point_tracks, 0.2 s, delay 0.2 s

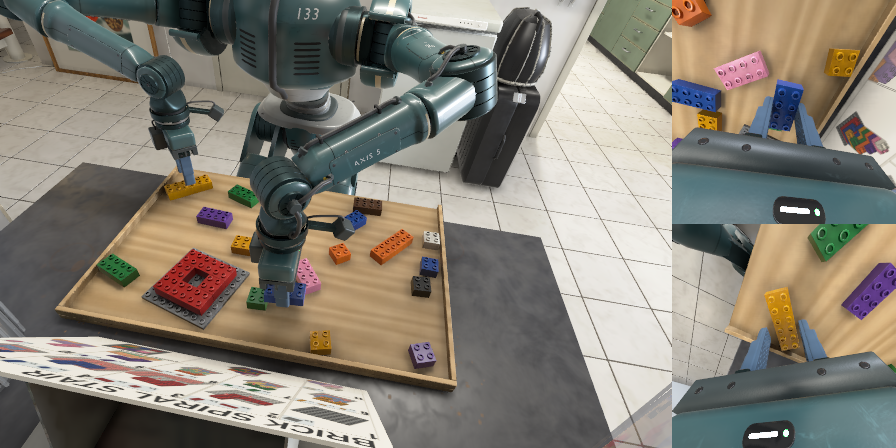R -326 -111 792, -8 72 69, 54 61 -58, 41. L -82 106 588, -7 72 69, -8 69 -72, 31. Base. Camera 549, 8 -72 -69
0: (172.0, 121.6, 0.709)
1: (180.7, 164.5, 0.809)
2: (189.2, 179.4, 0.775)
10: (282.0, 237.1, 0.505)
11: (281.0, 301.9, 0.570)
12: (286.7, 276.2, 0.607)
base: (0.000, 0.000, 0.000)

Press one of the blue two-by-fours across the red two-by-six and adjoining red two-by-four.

0: (171.7, 121.7, 0.709)
1: (180.6, 164.6, 0.809)
2: (189.0, 179.5, 0.775)
10: (229.0, 212.5, 0.509)
11: (241.0, 276.2, 0.579)
12: (235.4, 259.2, 0.604)
